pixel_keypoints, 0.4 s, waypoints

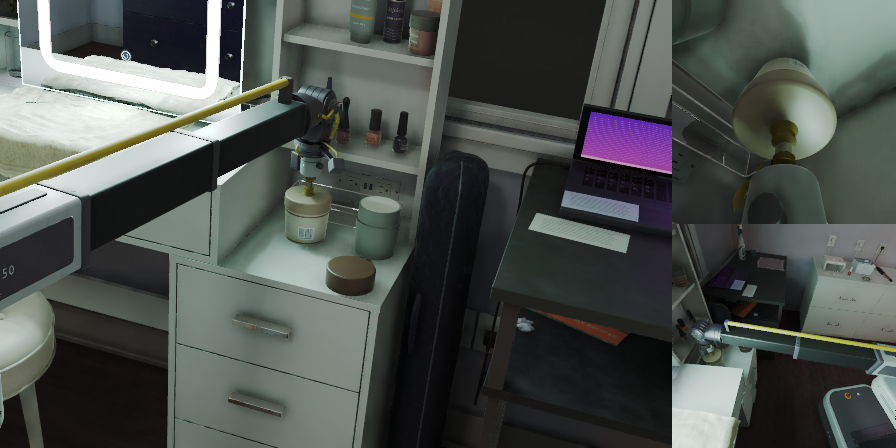R -55 -50 1758, -9 89 44, -70 26 -66, 0. Camera 811, 9 -90 -44

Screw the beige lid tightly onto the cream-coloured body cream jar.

R476384504482464511460473496
